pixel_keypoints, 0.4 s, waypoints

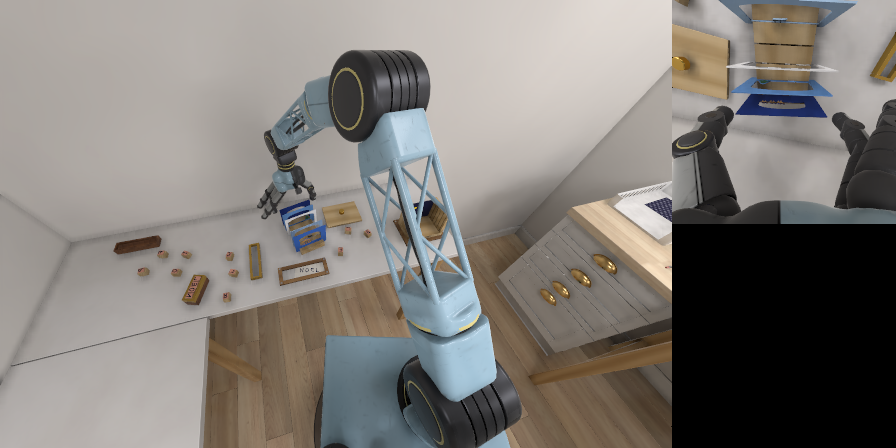R -170 -86 974, 0 63 78, -89 35 -28, 138, tips 0 -82 176, 30 124 157, 0 79 178, -30 124 157. Camera 825, 0 -63 -78

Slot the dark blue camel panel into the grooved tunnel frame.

R452435508474460505440478509t500502500i500500500m500497500r500501499
